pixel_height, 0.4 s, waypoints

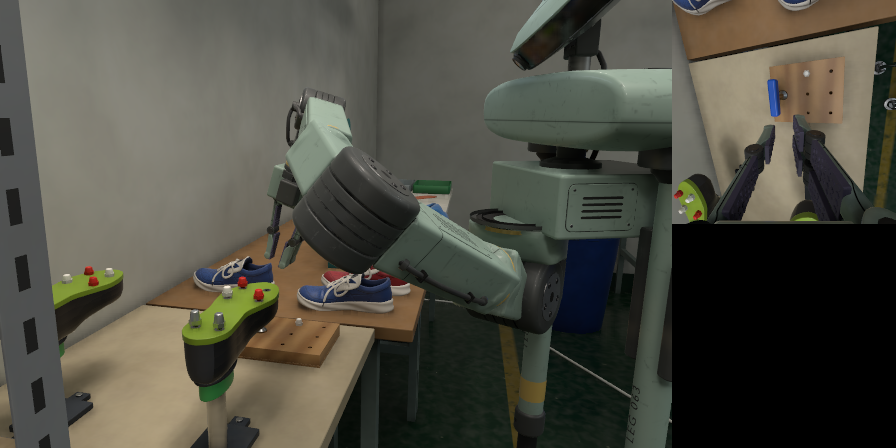R -96 232 869, -29 95 12, 90 31 -32, 21. Camera 420, 0 21 98, 100 0 0

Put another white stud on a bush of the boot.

R295280114505451476500
